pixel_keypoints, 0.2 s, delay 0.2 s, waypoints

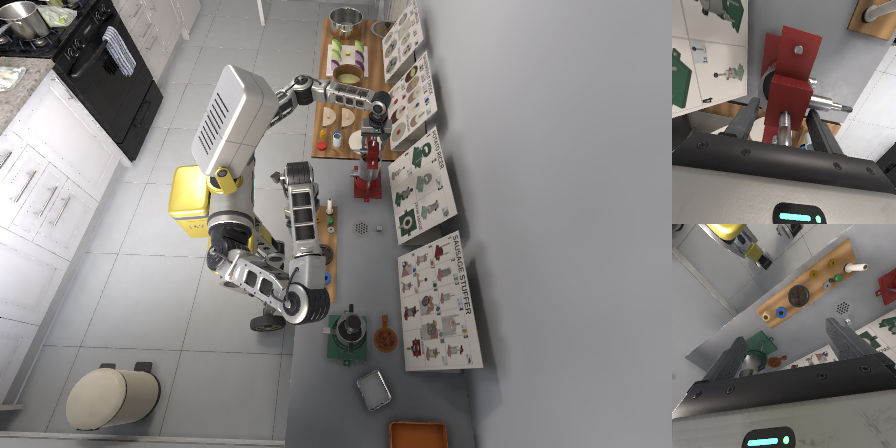R -93 -15 895, -3 47 88, 40 -80 45, 110. L 149 -315 1227, -2 48 88, -100 -4 -1, 66. Base. Camera 1161, 3 -48 -88

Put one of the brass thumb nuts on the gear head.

R465457499 L542338474526373476547374476 B499500500
